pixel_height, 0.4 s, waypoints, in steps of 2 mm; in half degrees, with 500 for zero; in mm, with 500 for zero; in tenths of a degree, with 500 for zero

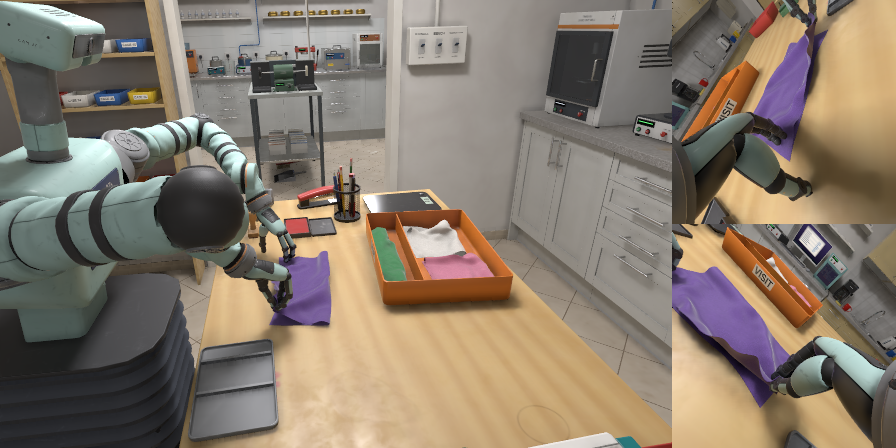R -130 494 720, 2 99 10, 98 -4 18, 0, tips 12 33 105, 17 43 106, 3 40 105. L -169 523 978, -5 100 4, -84 -6 54, 63, tips 12 -1 104, 18 -77 105, 4 -77 105. Base. Camera 1448, -1 41 91, 100 3 0

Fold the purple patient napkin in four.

R275303478503498500500t502515494i499490496m501496498 L274253462500500501501t500500500i500500500m500498501 B500500500
